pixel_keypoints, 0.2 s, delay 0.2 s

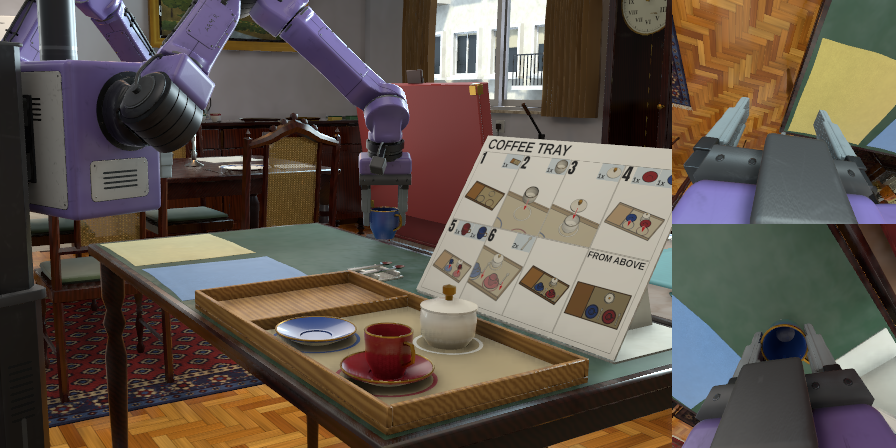R 91 -12 1481, 1 93 38, 100 0 -2, 56. L -426 -126 1854, 0 99 17, 58 14 -80, 94. Base. Camera 342, 0 -99 -17

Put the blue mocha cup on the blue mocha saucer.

R535407424516504427553504425 L319343500331422500312416500 B500500500
